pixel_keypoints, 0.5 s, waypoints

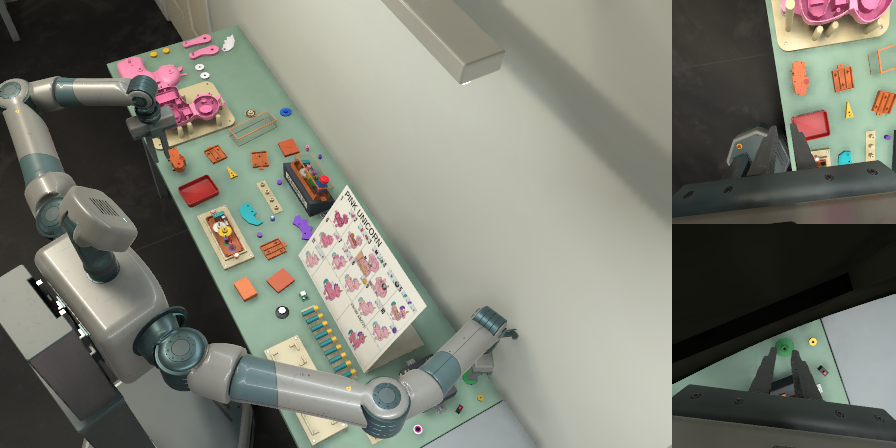R 362 389 1671, 3 59 80, -2 80 -59, 27. L -531 -207 1907, -4 58 81, 88 -37 30, 24. Base. Camera 2421, 4 -58 -81

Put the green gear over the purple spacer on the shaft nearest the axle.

R640695514 L318356500 B500500500
